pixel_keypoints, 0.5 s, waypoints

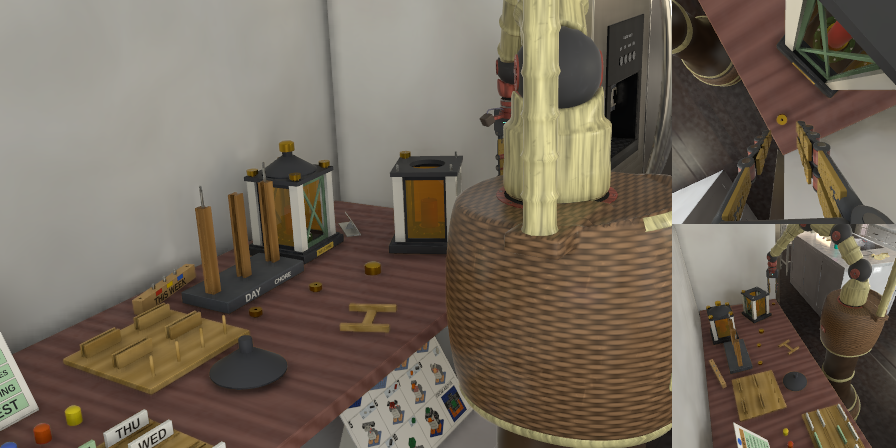R 426 -98 1994, 7 95 31, -52 -23 82, 41. Base. Camera 697, -7 -95 -31

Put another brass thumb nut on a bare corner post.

R679435517688510518669502516 B500500500
